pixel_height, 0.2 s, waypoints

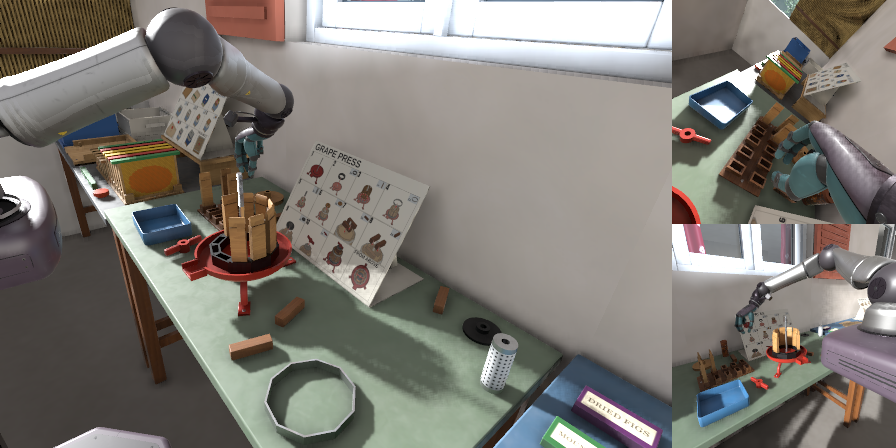R -219 360 997, -5 100 5, -64 -7 77, 17, tips 15 31 124, 24 62 125, 6 62 125, -10 40 66, -21 39 59. Base. Camera 569, 2 46 89, 100 -5 0

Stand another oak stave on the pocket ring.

R242164193503502498499t499500500i500499500m500500500r500500500l500500500 B500500500
